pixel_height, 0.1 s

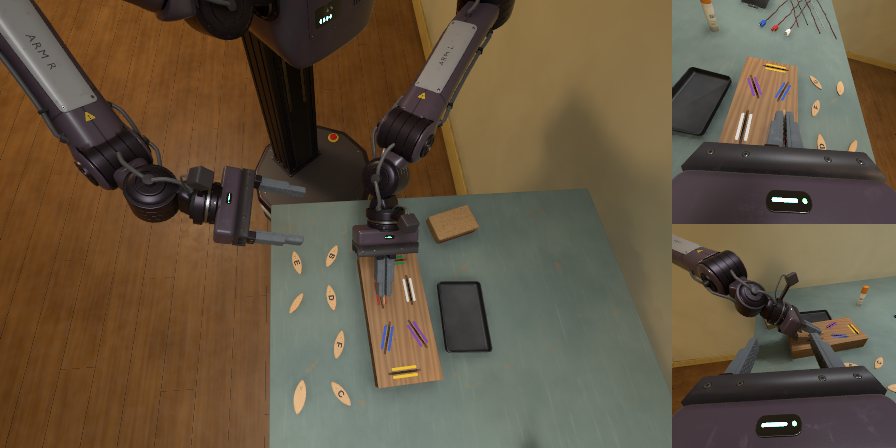R -56 489 216, 94 33 0, 0 0 -100, 75. L 100 613 122, 2 58 -81, -98 -13 -12, 3. Camera 698, 2 92 38, 100 -2 0

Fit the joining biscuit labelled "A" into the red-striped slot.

R295214209 L383288078500500500498
